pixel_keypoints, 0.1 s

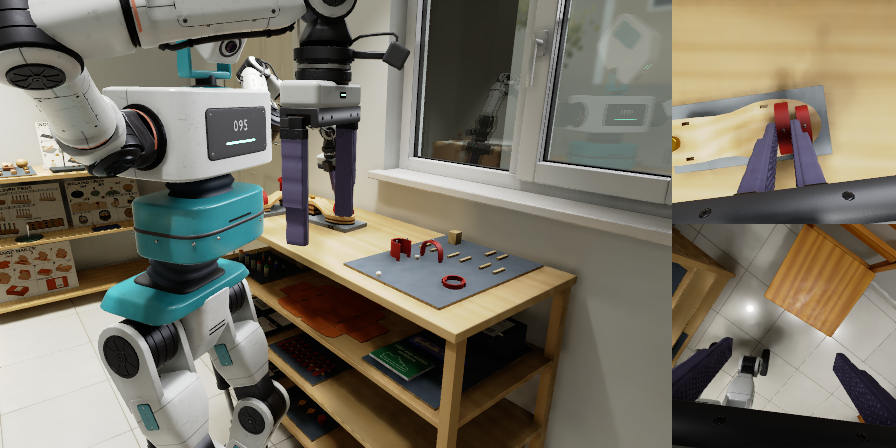R -16 -6 569, -1 96 28, -39 25 -88, 128. L 19 -93 1638, 17 87 45, 73 20 -66, 17. Base. Camera 472, 1 -96 -28

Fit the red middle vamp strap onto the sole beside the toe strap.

R487347500 L498416500506462504503460497 B500500500
